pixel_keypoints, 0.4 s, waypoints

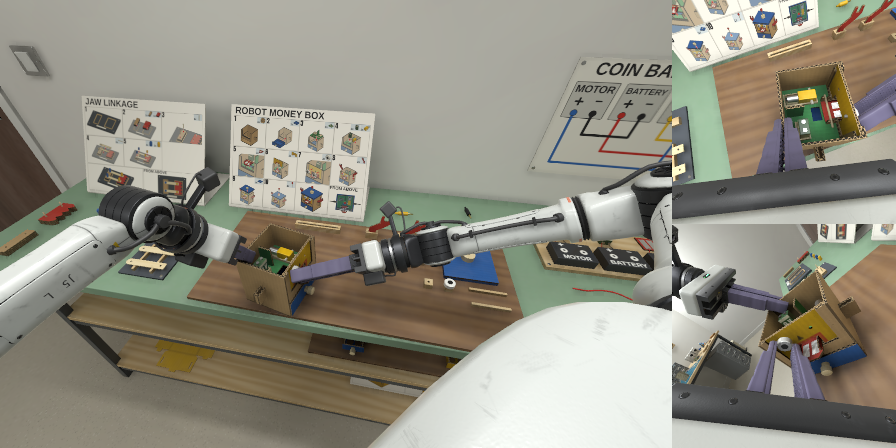R -69 101 579, -95 24 20, 26 21 94, 23. L -182 63 605, 23 29 93, 92 26 -31, 3. Base. Head -39 40. Camera 558, 0 -77 -64

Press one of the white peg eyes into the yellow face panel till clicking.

R522555502457574489468576513 L372524501412546503405542499 B500500500
